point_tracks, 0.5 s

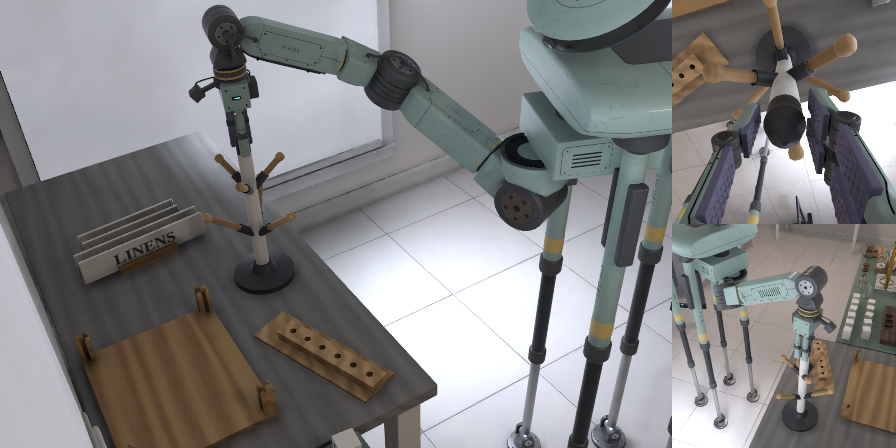R -191 -167 1514, 8 80 59, -26 -56 79, 39. Base. Camera 1101, -7 -80 -59
0: (232.3, 88.3, 1.444)
1: (243.8, 148.6, 1.491)
2: (239.3, 135.0, 1.538)
base: (0.000, 0.000, 0.000)

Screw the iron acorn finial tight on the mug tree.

0: (232.5, 88.3, 1.443)
1: (255.4, 142.1, 1.508)
2: (227.9, 141.1, 1.520)
